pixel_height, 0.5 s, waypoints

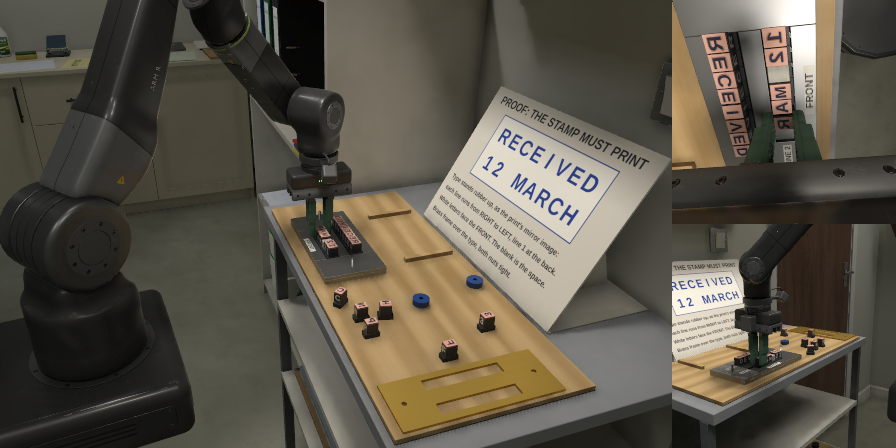R -31 511 967, 0 100 0, -95 0 -31, 17. Base. Camera 554, 0 46 89, 100 0 0

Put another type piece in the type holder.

R319227042500500500513 B500500500
